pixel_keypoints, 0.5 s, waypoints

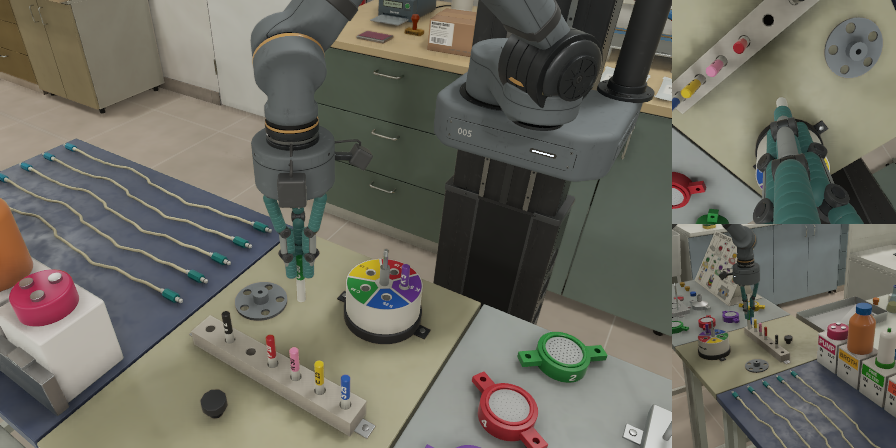R -51 59 762, 0 82 58, -88 -27 39, 11. Camera 657, -1 -81 -59

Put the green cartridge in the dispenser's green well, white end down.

R526427554533535551517527549
